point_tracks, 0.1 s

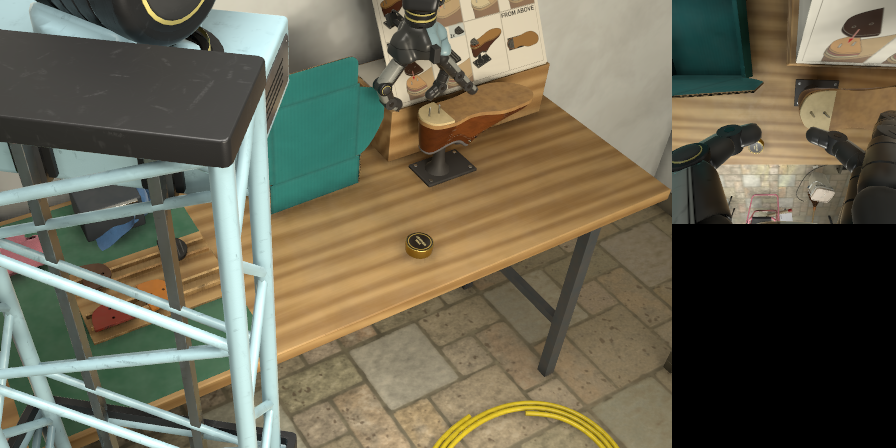R 155 -247 1588, 0 73 69, 88 -32 34, 56, tips 0 -41 163, 30 122 160, 0 39 165, -30 119 162. Base. Camera 1095, 2 -74 -67
0: (417.0, 46.5, 1.506)
1: (396.5, 104.6, 1.575)
2: (428.8, 94.2, 1.601)
3: (0.000, -0.041, 0.163)
4: (0.030, 0.122, 0.160)
5: (0.000, 0.039, 0.165)
6: (-0.030, 0.119, 0.162)
base: (0.000, 0.000, 0.000)

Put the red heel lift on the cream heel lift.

0: (417.1, 46.5, 1.506)
1: (383.3, 108.8, 1.565)
2: (441.5, 90.2, 1.612)
3: (0.000, -0.080, 0.178)
4: (0.030, 0.098, 0.175)
5: (0.000, 0.077, 0.179)
6: (-0.030, 0.103, 0.173)
